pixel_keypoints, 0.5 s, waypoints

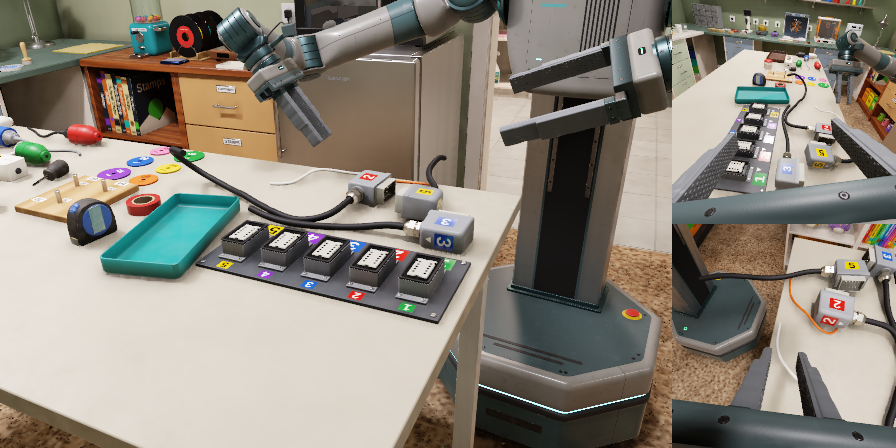R -33 -178 1181, 61 78 11, -39 42 -82, 34. L 234 -152 757, -84 18 51, 30 -63 72, 128. Camera 436, -4 -90 -44

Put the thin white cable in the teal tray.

R460342513501405513491418514 L778281500682286500673368500
